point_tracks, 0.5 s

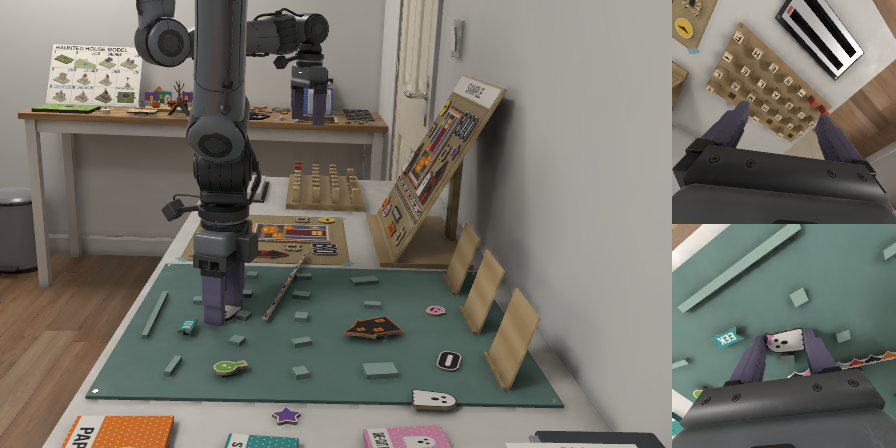R -161 120 963, -4 96 29, 27 -27 93, 53. L -69 -262 1641, -4 96 29, -53 -27 81, 94. Base. Camera 1214, 4 -96 -29
0: (222.9, 226.6, 0.929)
1: (212.1, 316.2, 0.930)
2: (233.5, 296.9, 0.997)
10: (308.2, 65.9, 1.607)
11: (295.6, 113.0, 1.687)
12: (318.4, 119.3, 1.595)
base: (0.000, 0.000, 0.000)

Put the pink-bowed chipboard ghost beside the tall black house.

0: (222.6, 212.7, 0.923)
1: (212.5, 302.2, 0.926)
2: (232.6, 285.0, 0.989)
10: (308.1, 65.9, 1.607)
11: (295.5, 113.0, 1.687)
12: (318.4, 119.3, 1.595)
